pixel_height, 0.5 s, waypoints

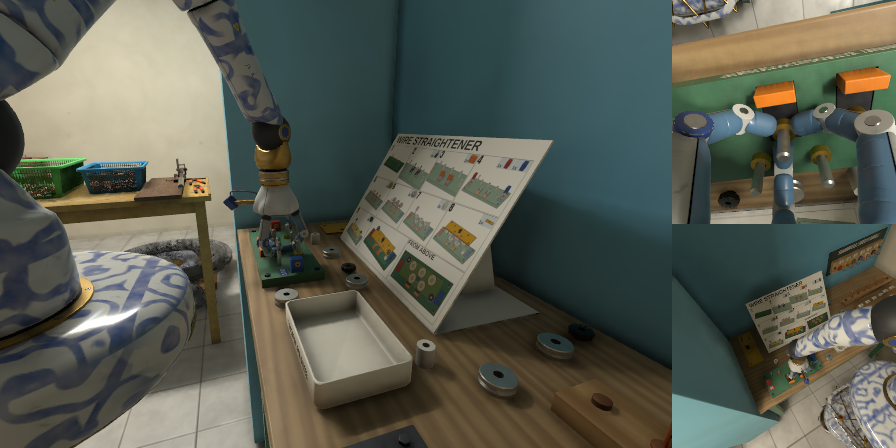R -122 261 645, 1 100 1, 35 -1 93, 15, tips 0 -16 132, 14 7 132, -13 7 132. Base. Camera 280, 0 29 96, 100 -1 0

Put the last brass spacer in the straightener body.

R278252017500500500506t500497500i503501500m497501500 B500500500
